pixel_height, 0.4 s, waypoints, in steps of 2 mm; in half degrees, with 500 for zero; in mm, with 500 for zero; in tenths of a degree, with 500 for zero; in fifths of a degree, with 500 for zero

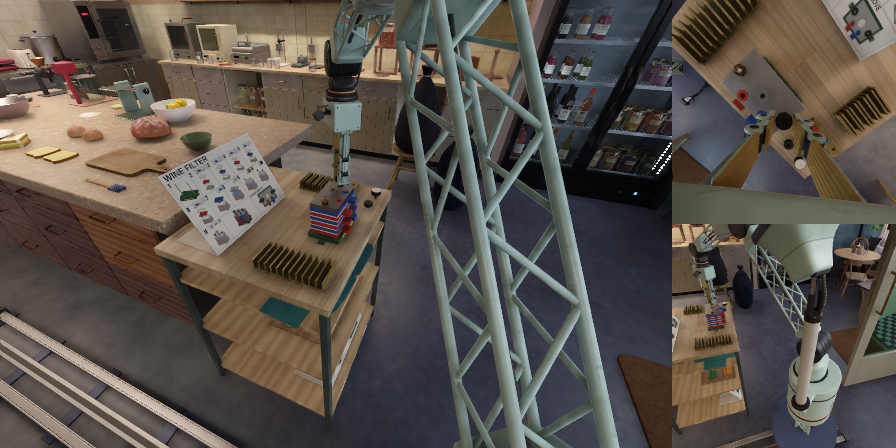R 14 442 864, 0 100 -1, -30 0 95, 32. Base. Head -16 37. Camera 1465, 0 60 80, 100 0 0

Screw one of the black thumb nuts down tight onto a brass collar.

R339174511501502500511 B500500500 E501500
